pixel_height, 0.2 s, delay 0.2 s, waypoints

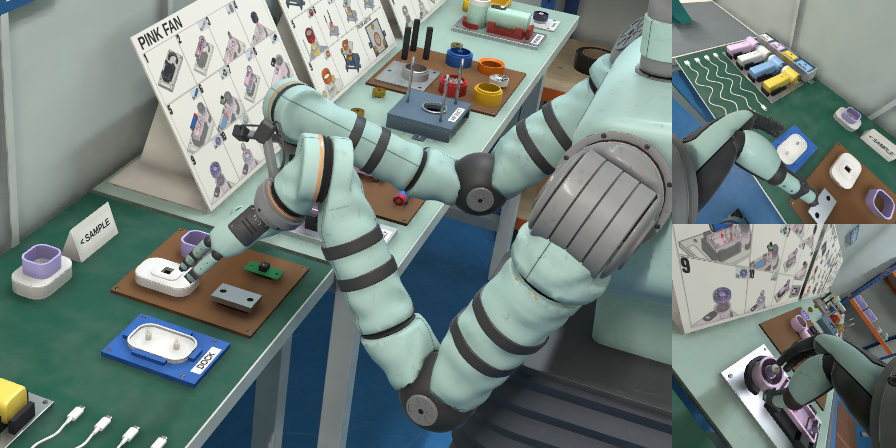R 14 830 1543, 0 100 0, 20 0 98, 35, tips 13 16 104, 20 63 105, 5 64 105. L -75 722 1179, -26 66 71, 65 -43 63, 81, tips 13 10 103, 18 -89 104, 3 -90 105. Base. Camera 897, 5 50 87, 100 -10 0

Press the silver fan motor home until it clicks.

R291194053500500500501t500500500i500500500m500500500 L216242175500500500500 B500500500
